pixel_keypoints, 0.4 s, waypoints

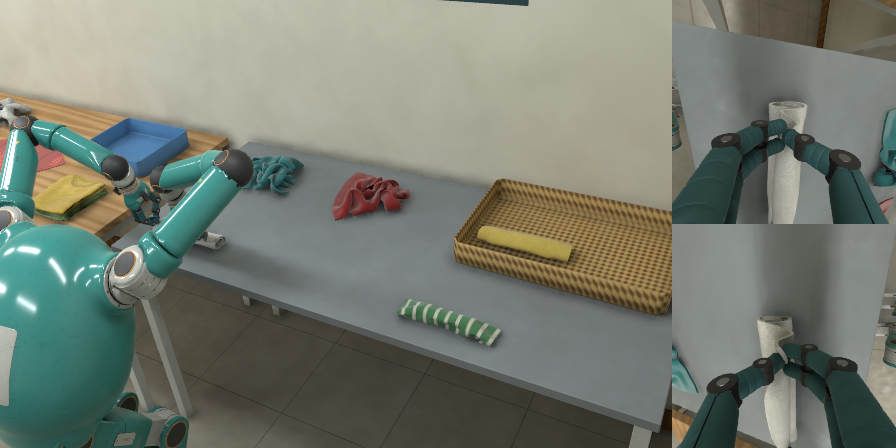R -396 22 1966, 26 60 76, -44 77 -46, 0, tips 0 -7 143, 12 6 144, -12 6 145. L -553 -19 2059, 26 58 77, 43 -78 45, 0, tips 0 7 143, 12 -5 144, -12 -6 144. Base. Camera 1153, -10 -82 -56

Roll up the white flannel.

R344484501365516501361524502t500519489i500487494m500486493 L298462500320492500316501501t500482489i500513494m500513494 B500500500
